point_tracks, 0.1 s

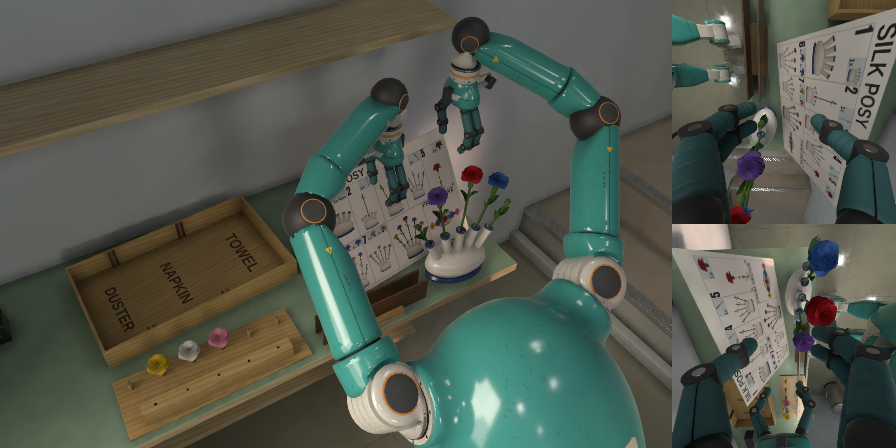R 260 -192 1294, 1 72 70, 51 60 -62, 60, tips 0 -39 146, 12 38 146, -12 38 146. L 104 -78 1295, 1 71 70, -51 -60 61, 60, tips 0 39 145, 12 -38 146, -12 -38 146. Base. Camera 1159, -1 -72 -70
0: (461.1, 87.7, 1.210)
1: (442.1, 126.5, 1.318)
2: (465.0, 144.9, 1.269)
3: (0.000, -0.039, 0.146)
4: (0.012, 0.038, 0.146)
5: (-0.012, 0.038, 0.146)
10: (385.2, 143.7, 1.210)
11: (372.4, 177.6, 1.319)
12: (392.8, 198.1, 1.270)
13: (0.000, 0.039, 0.145)
14: (0.012, -0.038, 0.146)
15: (-0.012, -0.038, 0.146)
base: (0.000, 0.000, 0.000)

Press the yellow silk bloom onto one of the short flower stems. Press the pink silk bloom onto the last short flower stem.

0: (460.6, 87.8, 1.209)
1: (441.6, 126.6, 1.318)
2: (464.7, 145.1, 1.268)
10: (384.7, 143.9, 1.210)
11: (371.9, 177.7, 1.319)
12: (392.4, 198.3, 1.270)
13: (0.000, 0.040, 0.145)
15: (-0.012, -0.039, 0.146)
base: (0.027, 0.014, 0.102)
